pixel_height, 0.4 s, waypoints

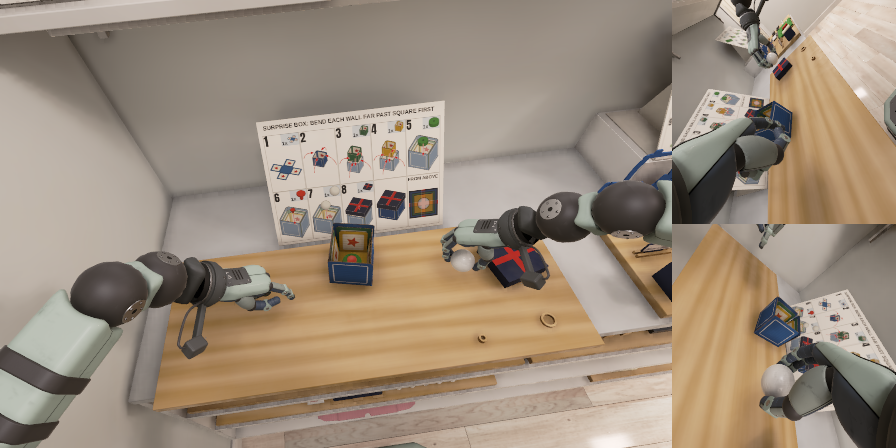R 211 563 338, 0 100 0, -85 0 53, 37, tips 13 14 104, 20 65 106, 5 64 105, -8 35 52. L -156 552 249, 0 100 0, -85 0 -53, 0, tips 28 -66 79, 24 -92 102, 4 -33 53, -8 -32 49. Base. Camera 715, -4 79 61, 100 5 0

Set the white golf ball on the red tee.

R412246153501516500485t500503500i500498500m500499500r500500500 L260305163t501499500m500500500r500500501
